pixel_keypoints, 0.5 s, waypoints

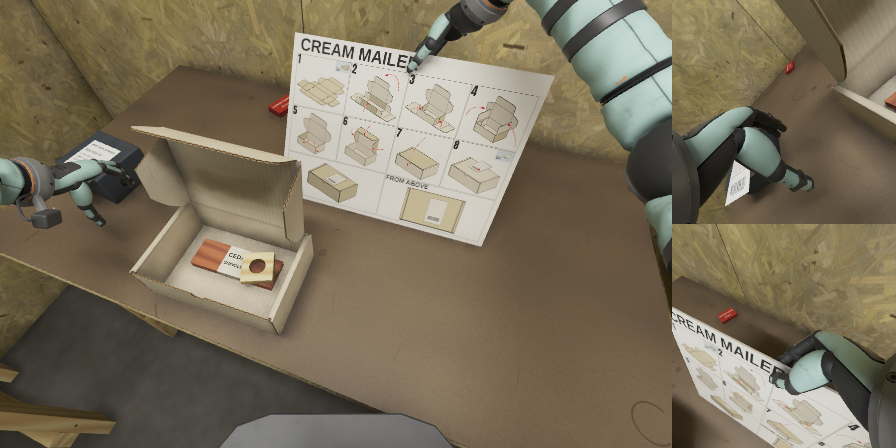R 127 -260 522, -62 61 49, 23 -45 86, 0, tips 14 32 104, 20 43 105, 4 43 104. L -386 -41 550, 3 49 87, -26 85 -46, 70, tips 13 2 105, 18 -80 106, 3 -80 106. Base. Head 0 45. Camera 1309, 0 -57 -82

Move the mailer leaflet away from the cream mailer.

R640152404573266434574261441t500519492i496486494m500496498 L225393500262498498294431502t500500500i500500500m500500500 B500500500
